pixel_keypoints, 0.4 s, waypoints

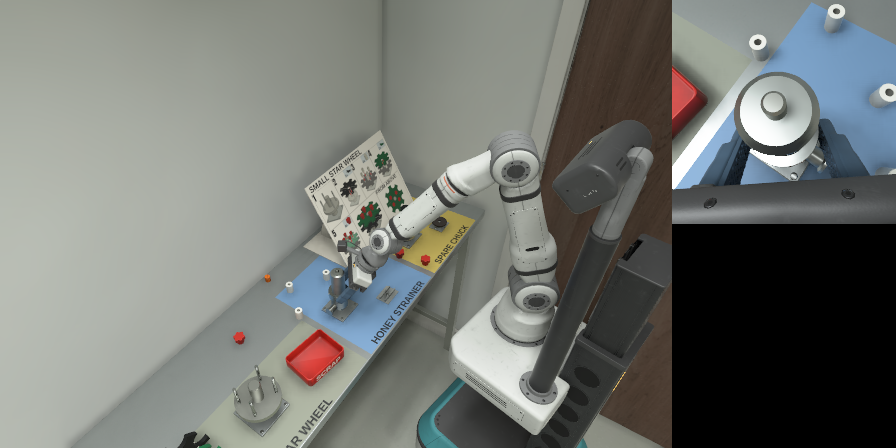R 14 189 1296, -52 65 55, -1 -65 76, 59. Base. Camera 1912, -6 -76 -65

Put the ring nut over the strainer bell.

R527559500504615497504579503
